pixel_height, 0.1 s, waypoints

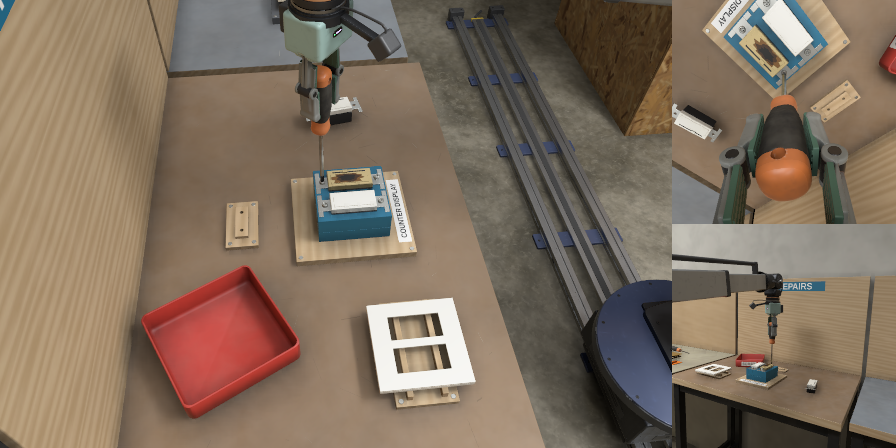R -22 479 605, -1 100 1, -56 0 -83, 32. Base. Camera 700, 0 77 63, 100 0 0

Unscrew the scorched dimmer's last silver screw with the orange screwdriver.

R318095226500576500468 B500500500
